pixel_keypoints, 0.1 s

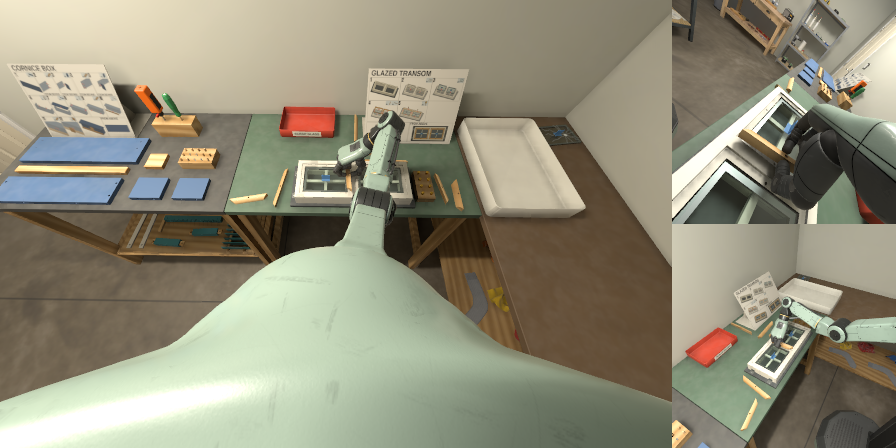R 48 -200 924, -5 45 89, -100 2 -7, 5, tips 22 38 129, 24 70 131, 8 54 76, -13 52 68. Base. Head 0 62. Camera 788, 0 -47 -88

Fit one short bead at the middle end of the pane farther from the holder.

R514398509511428508508429509t500504498i500496498m500500500r500500500 B500500500
